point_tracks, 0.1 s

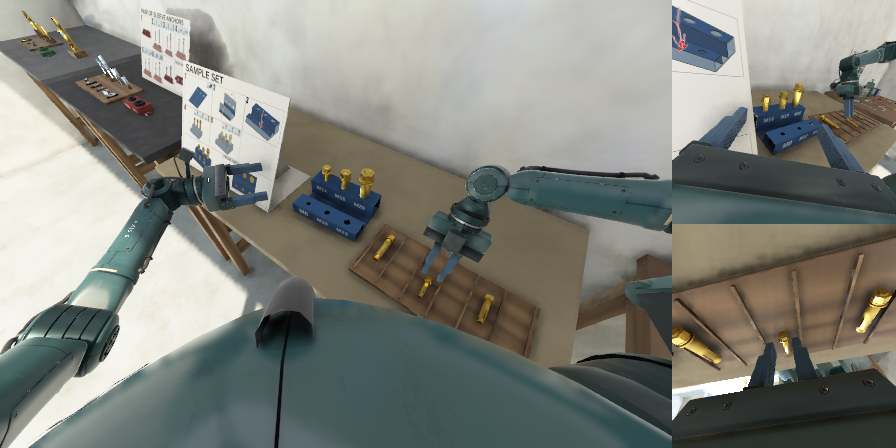R 213 103 526, -27 84 47, 80 46 -37, 24. L -185 -104 585, 95 -20 23, 30 75 -59, 98. Base. Head -9 52. Camera 523, 0 -62 -78
0: (461.9, 224.0, 0.469)
1: (423.8, 265.0, 0.534)
2: (443.1, 275.8, 0.517)
10: (205.0, 188.1, 0.558)
11: (261.4, 196.8, 0.550)
12: (256.0, 165.2, 0.620)
base: (0.000, 0.000, 0.000)
head: (-0.149, 0.900)

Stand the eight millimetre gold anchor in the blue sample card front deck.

0: (456.1, 232.1, 0.480)
1: (419.7, 271.5, 0.545)
2: (438.5, 282.2, 0.529)
10: (205.0, 188.1, 0.557)
11: (261.3, 196.8, 0.550)
12: (256.0, 165.2, 0.620)
head: (-0.146, 0.898)
